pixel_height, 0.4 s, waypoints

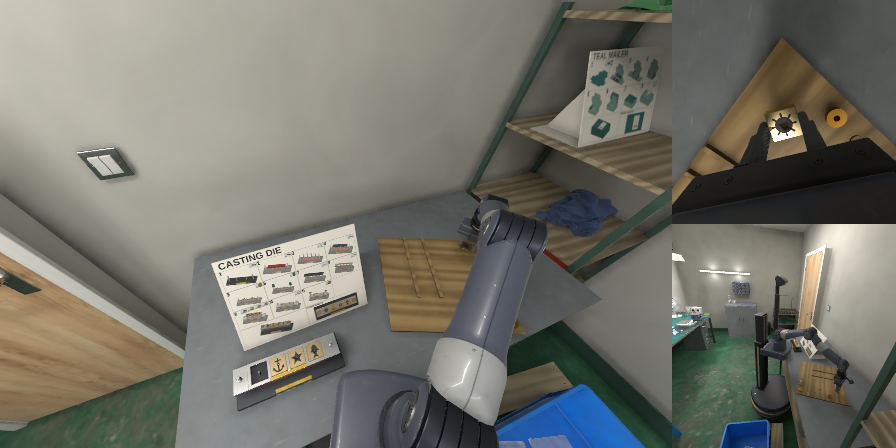R 528 702 581, 6 99 9, 83 0 -56, 42. Base. Head 9 45. Camera 765, 0 71 71, 100 0 0

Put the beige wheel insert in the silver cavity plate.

R442256081501455501490 B500500500
